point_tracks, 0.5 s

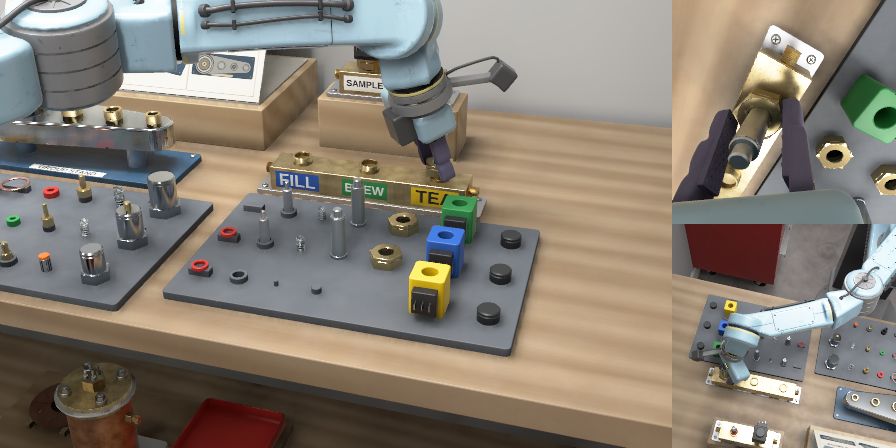R 122 -65 1009, 32 76 56, 36 45 -81, 37. Camera 496, -3 -87 -49
0: (413.8, 76.6, 0.941)
1: (431.0, 156.5, 1.033)
2: (454.2, 176.7, 0.986)

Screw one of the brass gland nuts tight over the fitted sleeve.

0: (425.3, 77.2, 0.939)
1: (442.2, 152.2, 1.035)
2: (472.5, 170.2, 0.991)
